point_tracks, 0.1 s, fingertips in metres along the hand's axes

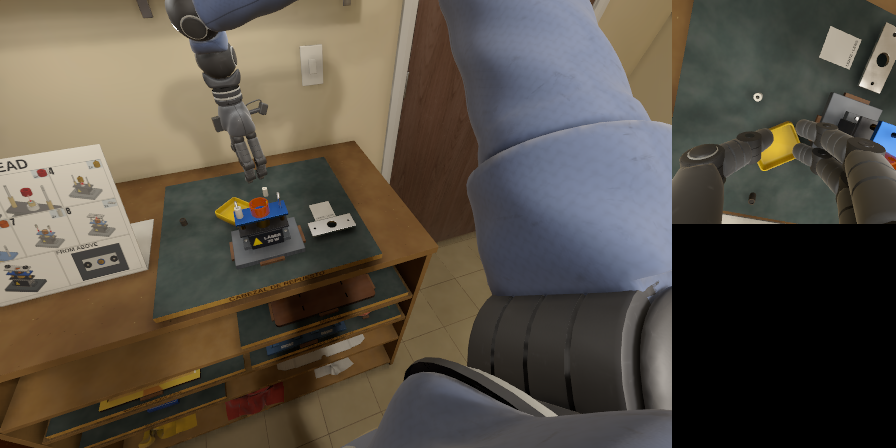R -224 -141 769, 7 75 66, 57 52 -64, 24, tips 0 -24 177, 15 23 178, -15 22 178. Base. Camera 588, 0 -71 -70
0: (236.3, 125.2, 0.690)
1: (246.7, 166.1, 0.784)
2: (253.0, 172.8, 0.755)
3 thumb: (0.000, -0.024, 0.177)
4 index: (0.015, 0.023, 0.178)
5 middle: (-0.015, 0.022, 0.178)
base: (0.000, 0.000, 0.000)

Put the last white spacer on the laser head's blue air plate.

0: (243.6, 132.7, 0.740)
1: (251.9, 169.9, 0.835)
2: (259.1, 176.1, 0.808)
3 thumb: (0.000, -0.025, 0.177)
5 middle: (-0.015, 0.021, 0.177)
